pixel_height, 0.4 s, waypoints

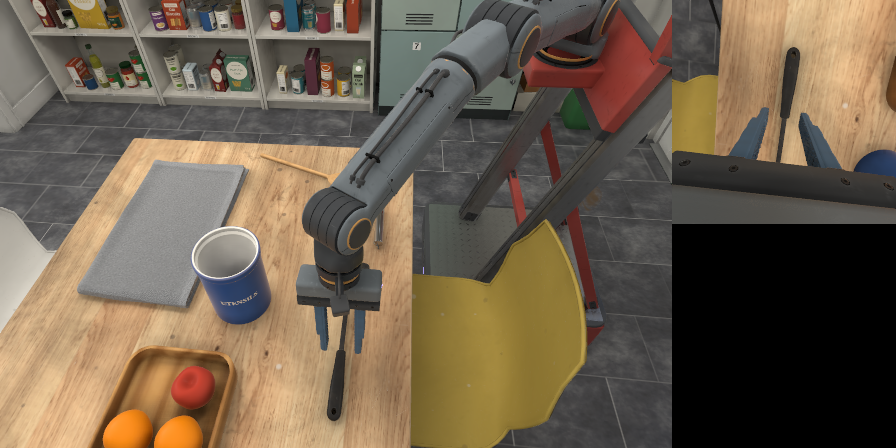R -21 720 364, -1 99 -16, -99 1 13, 48. Camera 779, -3 74 67, 100 4 0

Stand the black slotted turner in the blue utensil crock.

R339358017500500500500
